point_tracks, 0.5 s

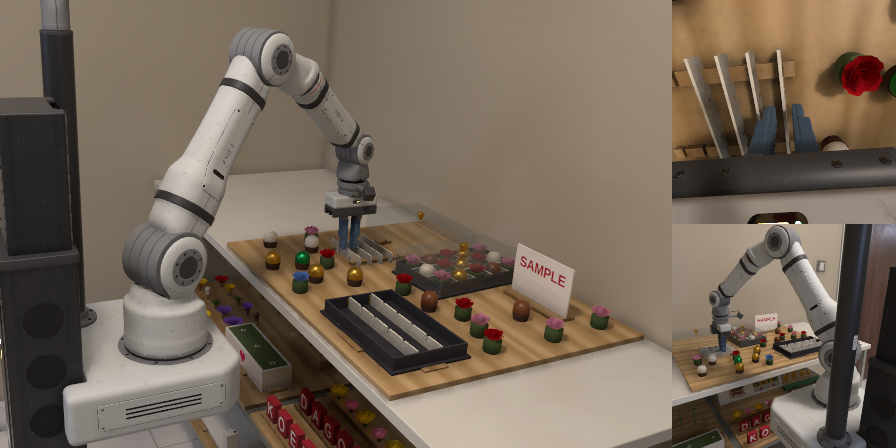R 28 44 1713, -6 95 31, -88 10 -46, 16. Base. Camera 1404, 6 -95 -31
0: (350.7, 192.2, 1.675)
1: (354.0, 241.3, 1.721)
2: (340.4, 243.0, 1.705)
base: (0.000, 0.000, 0.000)

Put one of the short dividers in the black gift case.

0: (350.3, 198.4, 1.680)
1: (350.7, 247.6, 1.722)
2: (343.1, 248.6, 1.713)
